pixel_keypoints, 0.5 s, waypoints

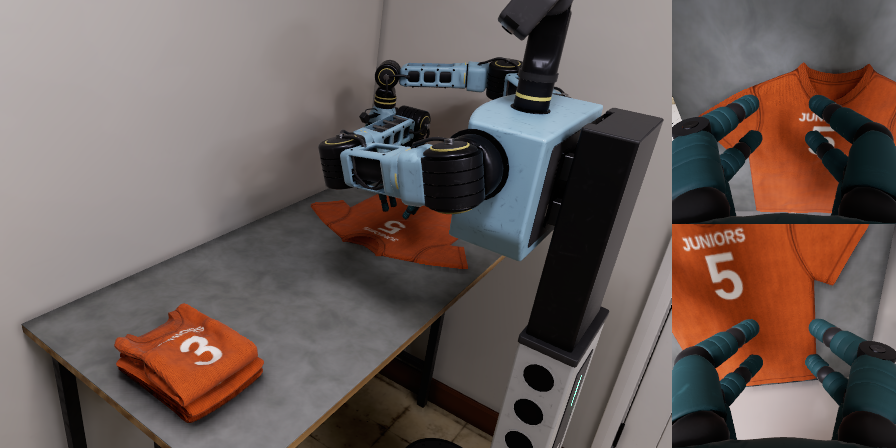R 124 -206 1658, -7 89 46, -70 -37 61, 41, tips 18 -29 131, 19 29 131, -19 29 131, -19 -29 131. L 159 -41 1448, -8 89 45, -80 -33 51, 41, tips 19 29 131, 19 -29 131, -19 -29 131, -19 29 131. Base. Camera 747, 8 -89 -45

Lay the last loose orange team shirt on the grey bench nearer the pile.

R547330500t500500500i500500500m500500500r500500500 L571452542553509541576522540t500500500m500500500r500500500 B500500500
